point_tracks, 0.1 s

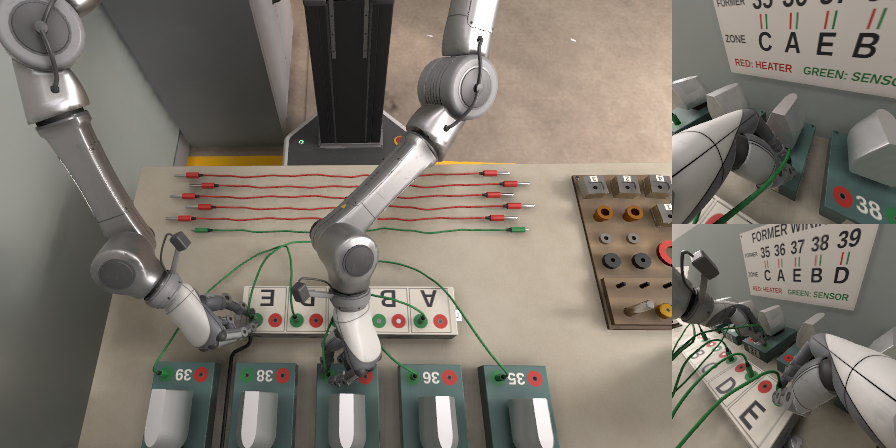R -155 170 766, 59 13 79, 36 84 -41, 0, tips 17 40 134, 17 61 136, 7 49 68, -11 46 60. L -9 257 736, -42 64 64, -63 -71 31, 0, tips 17 -40 134, 18 -61 136, 7 -49 68, -12 -46 60. Base. Camera 844, -4 -40 -92
0: (191.4, 321.0, 0.671)
1: (247.3, 312.6, 0.770)
2: (250.4, 322.9, 0.762)
3: (0.017, 0.040, 0.134)
4: (0.017, 0.061, 0.136)
5: (0.007, 0.049, 0.068)
6: (-0.011, 0.046, 0.060)
10: (361.5, 339.1, 0.659)
11: (326.2, 367.0, 0.739)
12: (333.4, 376.5, 0.733)
13: (0.017, -0.040, 0.134)
14: (0.018, -0.061, 0.136)
15: (0.007, -0.049, 0.068)
16: (-0.012, -0.046, 0.060)
base: (0.000, 0.000, 0.000)

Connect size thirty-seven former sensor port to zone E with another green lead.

0: (191.8, 321.6, 0.672)
1: (247.3, 313.0, 0.772)
2: (250.4, 323.3, 0.764)
3: (0.017, 0.043, 0.133)
4: (0.018, 0.057, 0.134)
10: (361.3, 339.9, 0.660)
11: (326.3, 367.2, 0.741)
12: (333.6, 376.6, 0.735)
13: (0.018, -0.055, 0.128)
14: (0.020, -0.046, 0.129)
15: (0.006, -0.048, 0.071)
16: (-0.011, -0.044, 0.065)
